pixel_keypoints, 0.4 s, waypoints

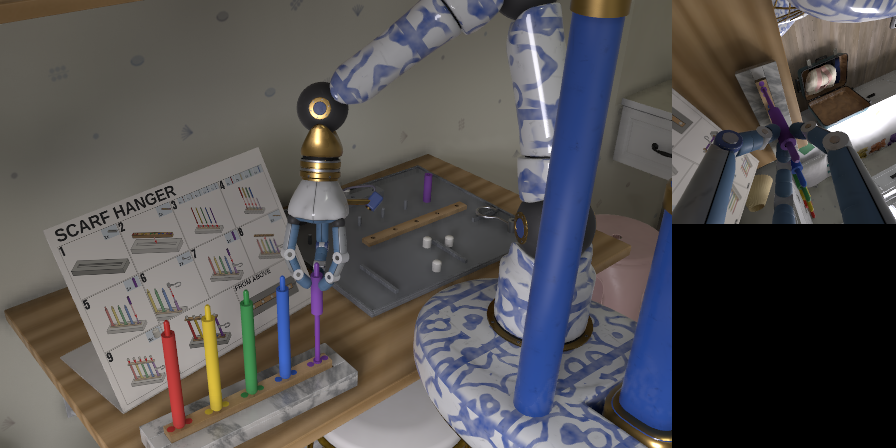R -30 81 1146, -4 99 17, -15 16 -98, 12, tips 0 -13 145, 13 8 147, -12 7 146. Base. Camera 834, 0 -87 -49

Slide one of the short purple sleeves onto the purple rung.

R486510548481626520478627531t501505498i489492494m506496497 B500500500
